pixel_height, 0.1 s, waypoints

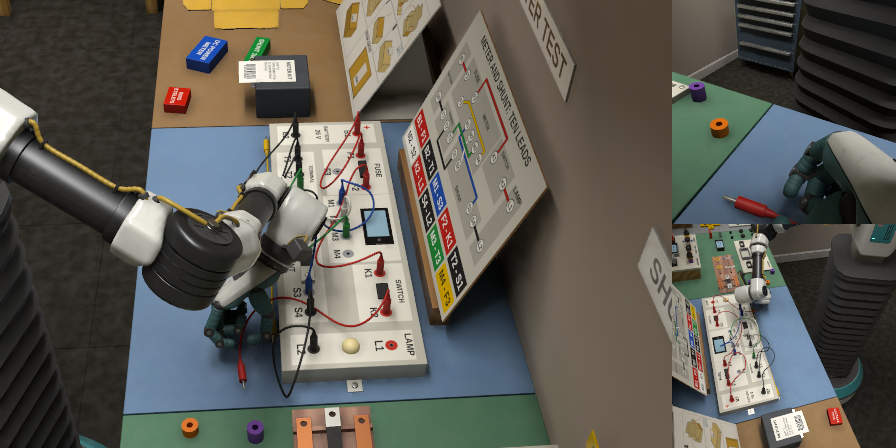R -108 1103 866, 8 85 -52, -98 -3 -19, 8, tips 17 31 106, 18 63 108, 7 43 74, -10 40 66, -21 39 60. Base. Camera 1131, 2 69 72, 100 -3 0

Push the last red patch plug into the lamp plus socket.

R240368008500500500501t501499501i499500500m500500500r500500500l500500500 B500501500
